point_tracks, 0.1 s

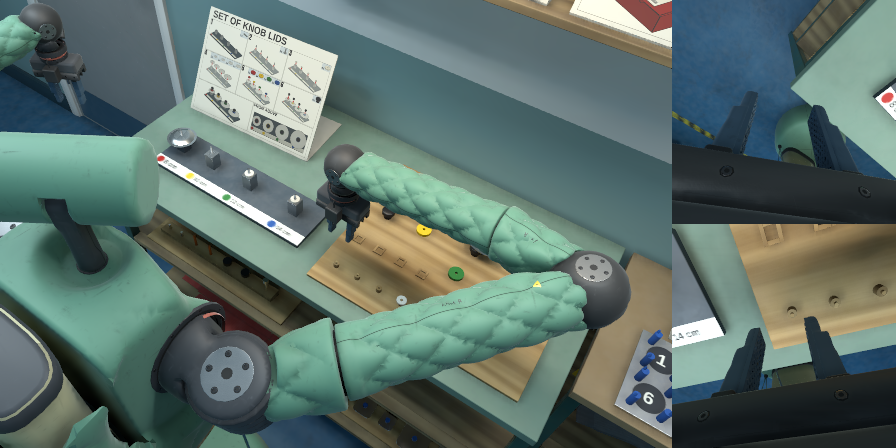R 11 16 1291, -4 63 77, 80 48 -35, 38. L -679 -324 1450, -4 64 77, 99 11 -4, 48. Base. Camera 1124, 4 -64 -77
0: (342.6, 194.8, 1.199)
1: (329.8, 224.1, 1.302)
2: (350.3, 236.4, 1.281)
10: (53.6, 56.0, 1.358)
11: (82.7, 97.8, 1.449)
12: (56.7, 95.2, 1.452)
base: (0.000, 0.000, 0.000)

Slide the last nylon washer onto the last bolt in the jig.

0: (363.3, 208.9, 1.176)
1: (348.5, 237.6, 1.279)
2: (369.8, 250.2, 1.259)
